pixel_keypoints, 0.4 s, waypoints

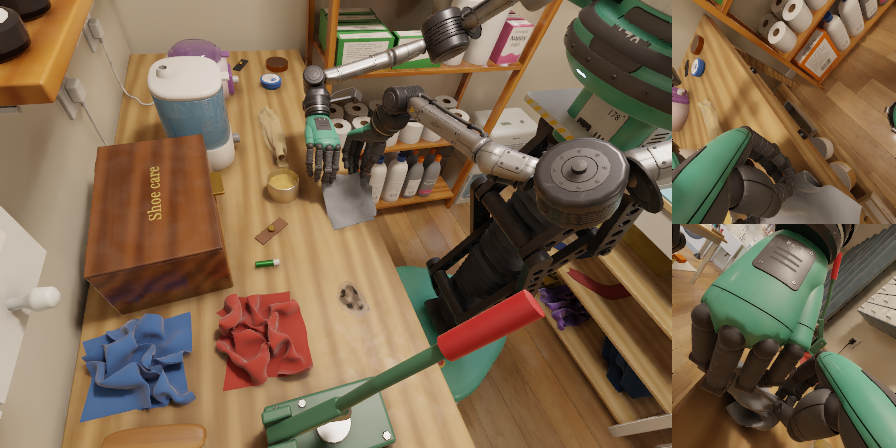R -20 -113 800, -6 88 47, 29 47 -84, 0, tips 17 46 121, 20 59 126, 4 57 125, -12 51 122, -28 53 110. L 63 -123 817, -25 85 47, 29 52 -80, 0, tips 17 -45 122, 22 -57 126, 4 -57 125, -12 -51 122, -27 -53 109. Base. Camera 614, 10 -62 -78

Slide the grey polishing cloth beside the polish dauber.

R489350547483413566485420570t501518491i500483494m501494497r500500500l500500500 L534353545517416571516409566t502482491i497516494m500506497r499500499 B500500500
